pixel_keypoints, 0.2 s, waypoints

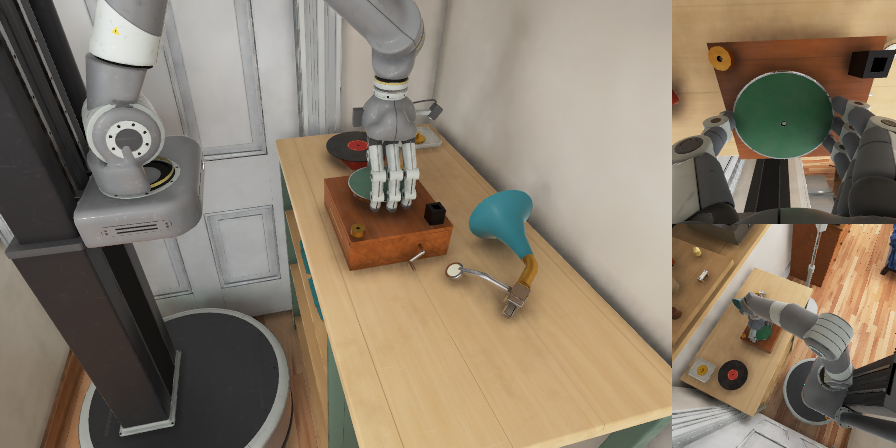R 93 -89 824, -1 79 61, 16 60 -78, 129, tips 0 -77 176, 30 69 178, 0 75 178, -30 69 178. Base. Camera 550, 1 -78 -62

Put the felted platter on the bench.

R559314469544380467563430478t500516502i500489501m500492501r500490501 B500500500
